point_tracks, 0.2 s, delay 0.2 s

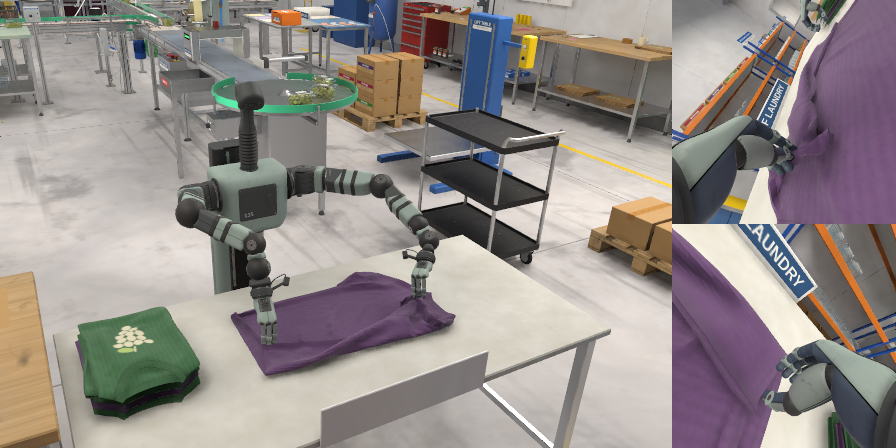R -193 329 1766, -4 90 43, 29 42 -86, 30, tips 13 18 104, 17 61 105, 3 60 105, -10 61 102. L 268 236 1997, -3 100 4, 36 -3 93, 0, tips 11 -44 103, 19 -47 107, 4 -31 101, -11 -38 102. Base. Camera 1925, 2 -90 -43
0: (268.5, 300.7, 1.714)
1: (267.3, 330.5, 1.787)
2: (270.6, 340.5, 1.744)
3: (0.013, 0.018, 0.104)
4: (0.017, 0.061, 0.105)
5: (0.003, 0.060, 0.105)
6: (-0.010, 0.061, 0.102)
10: (417.4, 258.3, 1.992)
11: (416.7, 294.0, 2.007)
12: (415.3, 294.8, 1.988)
13: (0.011, -0.044, 0.103)
14: (0.019, -0.047, 0.107)
15: (0.004, -0.031, 0.101)
16: (-0.011, -0.038, 0.102)
base: (0.000, 0.000, 0.000)

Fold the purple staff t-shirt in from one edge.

0: (272.3, 307.3, 1.725)
1: (272.0, 336.6, 1.798)
2: (273.8, 346.8, 1.754)
10: (417.4, 258.2, 1.992)
11: (416.7, 293.9, 2.007)
12: (415.3, 294.7, 1.988)
13: (0.017, -0.071, 0.087)
14: (0.016, -0.024, 0.096)
15: (0.005, -0.029, 0.100)
